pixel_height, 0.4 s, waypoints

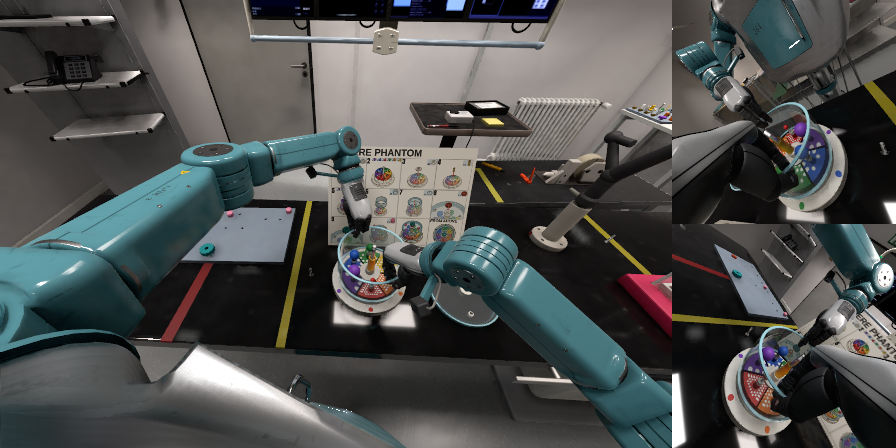R 126 437 257, 0 100 -1, -46 1 89, 0, tips 14 39 124, 19 54 126, 4 55 126. L 51 436 403, 0 100 -1, -46 1 89, 0, tips 16 -39 124, 17 -52 126, 6 -45 63. Base. Head 23 45. Camera 561, 0 71 70, 100 0 0

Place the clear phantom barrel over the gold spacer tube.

R392282116500500500500t502520492i501486493m500493496 L354234115500499500500t502481492i504521490m500500500 B500499500 E500500
